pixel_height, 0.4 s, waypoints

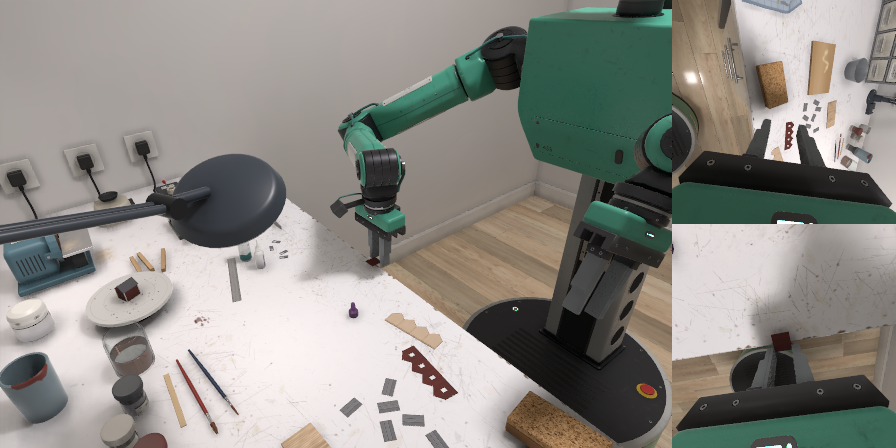R 59 543 775, -1 100 1, -56 -1 83, 24. L 287 381 412, -42 86 -28, -82 -49 -29, 38. Camera 560, -3 51 86, 100 7 0

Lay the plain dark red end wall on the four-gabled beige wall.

R375261031500499499498 L586304179501500499500
